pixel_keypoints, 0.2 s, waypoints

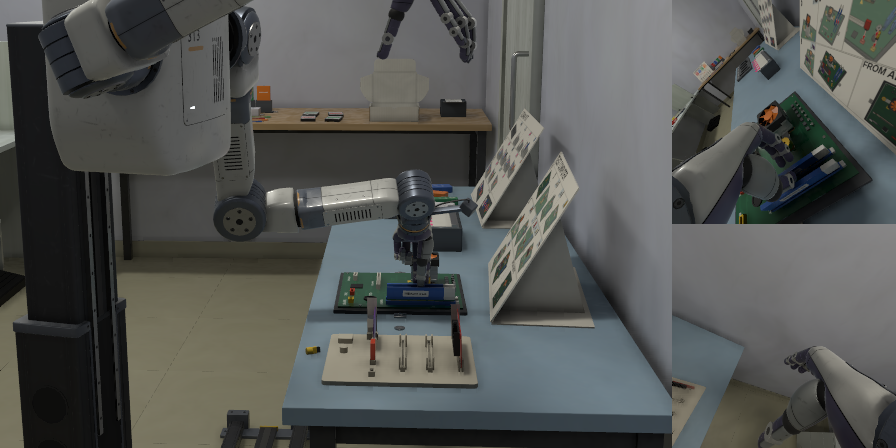R 122 -237 1437, 0 97 23, 96 6 -28, 96, tips 15 -12 123, 21 106 124, 4 106 125, -13 107 122, -28 104 102. L 168 110 2065, 0 97 25, -8 24 -97, 13, tips 15 -33 124, 23 -60 125, 6 -60 126, -10 -40 65, -22 -40 58. Base. Camera 1431, 0 -97 -23

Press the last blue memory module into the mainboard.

R589123500 L584485498583577497583569500t500503501i500500500m500500500r500500501l500500501 B500500500
